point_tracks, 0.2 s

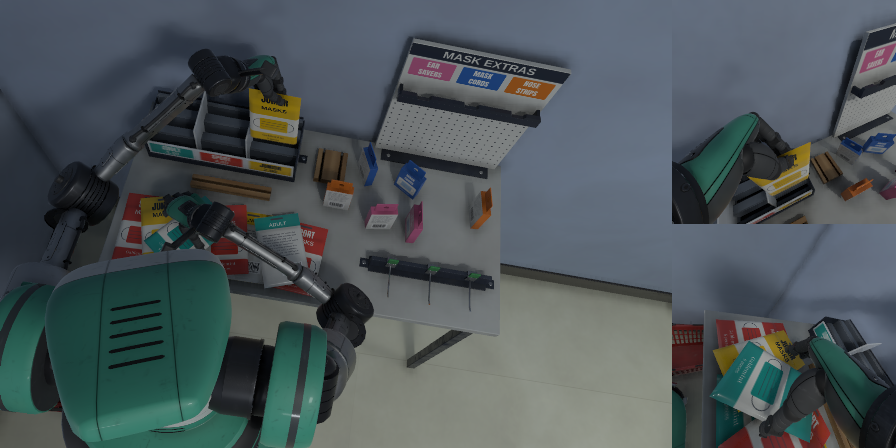R -350 14 1237, -17 42 89, -68 -71 20, 96, tips 15 -18 120, 21 107 123, 4 112 122, -13 113 119, -28 109 98. L -116 -267 1131, 35 45 82, -20 89 -40, 0, tips 15 -38 125, 20 -50 125, 5 -50 124, -12 -49 122, -28 -49 109. Base. Camera 2043, 13 -40 -91
0: (178.1, 205.4, 1.130)
1: (198.5, 246.9, 1.225)
2: (167.0, 211.2, 1.248)
3: (0.015, -0.018, 0.120)
4: (0.021, 0.107, 0.123)
5: (0.004, 0.112, 0.122)
6: (-0.013, 0.113, 0.119)
7: (-0.028, 0.109, 0.098)
10: (252.7, 55.4, 1.033)
11: (278.5, 99.6, 1.127)
12: (280.9, 92.0, 1.135)
13: (0.015, -0.038, 0.125)
14: (0.020, -0.050, 0.125)
15: (0.005, -0.050, 0.124)
16: (-0.012, -0.049, 0.122)
17: (-0.028, -0.049, 0.109)
base: (0.000, 0.000, 0.000)

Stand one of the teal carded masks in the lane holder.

0: (178.1, 205.2, 1.130)
1: (198.4, 246.9, 1.225)
2: (167.0, 211.1, 1.248)
4: (0.021, 0.112, 0.121)
6: (-0.013, 0.112, 0.119)
10: (252.4, 60.4, 1.047)
11: (277.9, 103.7, 1.141)
12: (280.3, 96.0, 1.150)
13: (0.017, -0.062, 0.115)
14: (0.020, -0.041, 0.121)
15: (0.004, -0.047, 0.122)
16: (-0.012, -0.046, 0.121)
17: (-0.028, -0.050, 0.109)
